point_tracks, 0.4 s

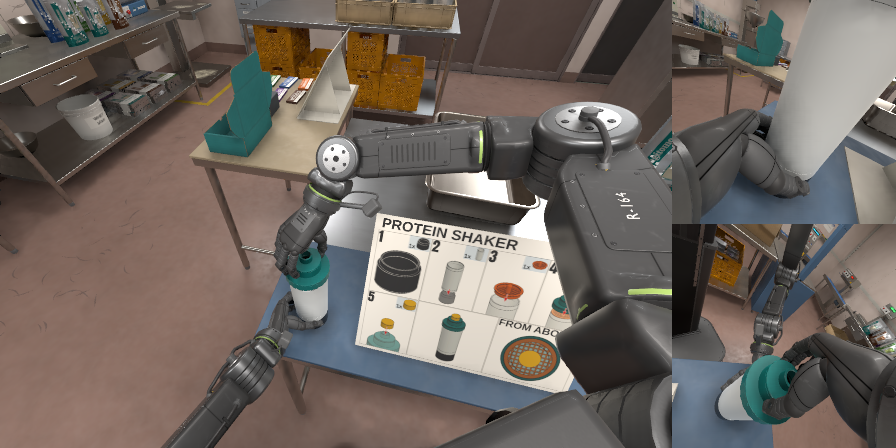R -53 71 541, 1 67 74, -76 49 -43, 48, tips 12 7 104, 18 67 105, 3 69 105, -11 63 102, -23 64 92. L -58 193 675, 76 4 64, 47 65 -60, 65, tips 13 -1 104, 18 -78 105, 4 -79 105, -10 -77 102, -23 -76 91. Base. Camera 661, 0 -68 -73
0: (299.3, 217.0, 0.452)
1: (320.4, 252.3, 0.556)
2: (290.5, 272.8, 0.526)
3: (0.012, 0.007, 0.104)
4: (0.018, 0.067, 0.105)
5: (0.003, 0.069, 0.105)
6: (-0.011, 0.063, 0.102)
7: (-0.023, 0.064, 0.092)
10: (260.8, 316.7, 0.598)
11: (317.9, 323.8, 0.650)
12: (302.0, 293.1, 0.701)
13: (0.013, -0.001, 0.104)
14: (0.018, -0.078, 0.105)
15: (0.004, -0.079, 0.105)
16: (-0.010, -0.077, 0.102)
17: (-0.023, -0.076, 0.091)
base: (0.000, 0.000, 0.000)

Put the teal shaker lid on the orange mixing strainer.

0: (298.8, 218.0, 0.456)
1: (319.1, 264.8, 0.542)
2: (290.6, 262.1, 0.546)
3: (0.013, 0.024, 0.102)
4: (0.017, 0.056, 0.104)
5: (0.004, 0.063, 0.104)
6: (-0.011, 0.062, 0.102)
7: (-0.023, 0.063, 0.092)
10: (261.0, 317.1, 0.600)
11: (316.3, 321.4, 0.656)
12: (303.2, 296.2, 0.698)
13: (0.011, -0.037, 0.099)
14: (0.016, -0.059, 0.105)
15: (0.004, -0.068, 0.105)
16: (-0.010, -0.071, 0.102)
